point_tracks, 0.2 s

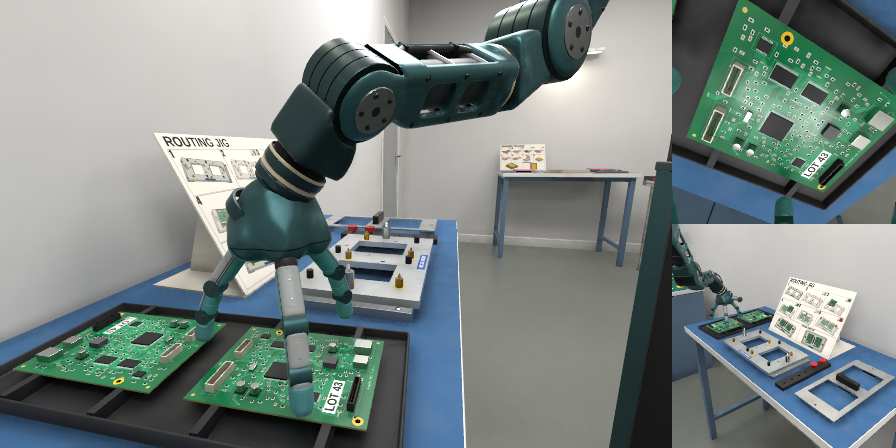R -51 116 348, 2 98 21, 97 3 -23, 148, tips 0 -90 150, 77 44 150, -77 44 150. Base. Camera 232, -2 -98 -21
0: (277.1, 221.2, 0.324)
1: (209.2, 330.3, 0.368)
2: (366.9, 348.2, 0.329)
3: (0.000, -0.090, 0.150)
4: (0.077, 0.044, 0.150)
5: (-0.077, 0.044, 0.150)
base: (0.000, 0.000, 0.000)

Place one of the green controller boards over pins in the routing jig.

0: (278.4, 225.4, 0.325)
1: (209.9, 333.0, 0.369)
2: (367.1, 352.2, 0.330)
4: (0.077, 0.044, 0.149)
5: (-0.077, 0.045, 0.150)
